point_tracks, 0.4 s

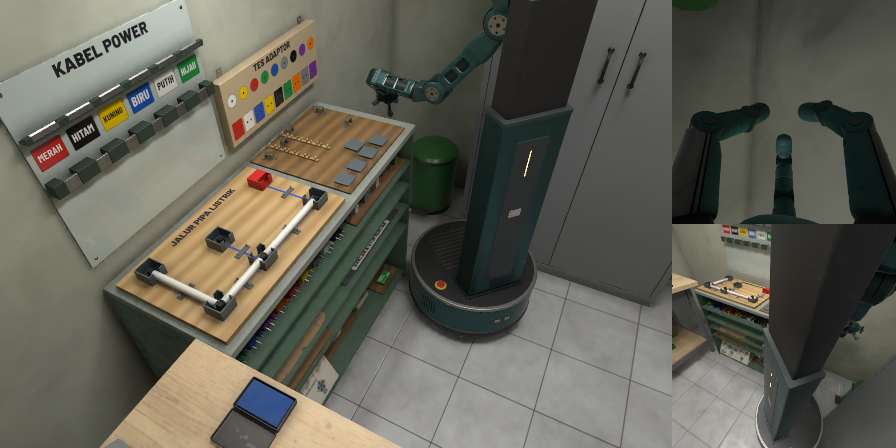R 206 -557 2108, -6 -7 100, -92 -37 -8, 35, tips 0 -26 153, 22 13 152, -22 13 152. Base. Camera 1823, -6 -73 -68
0: (386.5, 90.8, 1.988)
1: (387.6, 98.9, 2.110)
2: (376.1, 94.0, 2.105)
3: (0.000, -0.026, 0.153)
4: (0.022, 0.013, 0.152)
5: (-0.022, 0.013, 0.152)
base: (0.000, 0.000, 0.000)

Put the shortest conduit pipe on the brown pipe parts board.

0: (397.3, 106.5, 2.014)
1: (404.6, 113.6, 2.128)
2: (397.0, 103.7, 2.130)
4: (0.023, 0.013, 0.152)
5: (-0.022, 0.013, 0.153)
